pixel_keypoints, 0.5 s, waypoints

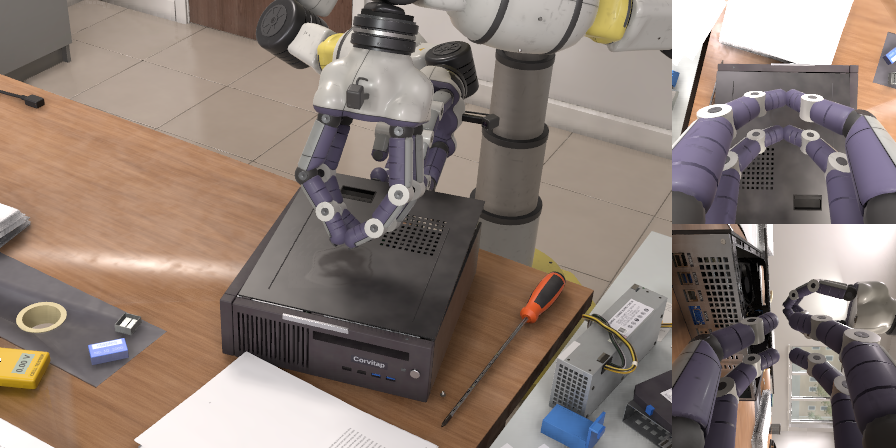R 96 -88 1555, -32 54 -78, 2 -82 -57, 14, tips 30 -20 234, 29 20 234, -29 20 234, -29 -20 234. L 24 8 1364, -15 97 18, -95 -19 26, 0, tips 29 12 231, 29 -7 231, -29 -10 231, -29 9 231. Camera 930, 2 -84 -55

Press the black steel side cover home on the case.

R583356500562419497563403503t499504499i500500500m500501500r500500501 L531373500508504500525509499t500505502i500495503m500495502r500506502
